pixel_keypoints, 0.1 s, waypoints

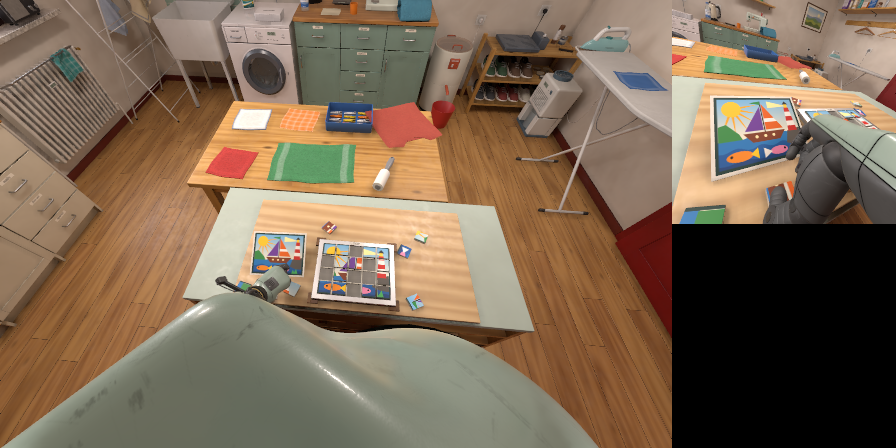R -225 204 905, -23 33 91, 71 -59 39, 28, tips 22 23 129, 22 89 131, 8 52 89, -14 48 80. Base. Head 46 55. Camera 912, 0 -57 -82

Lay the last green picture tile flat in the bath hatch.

R422575505416594495427574505t500500500m500500499r500500500 B500500500 E495499
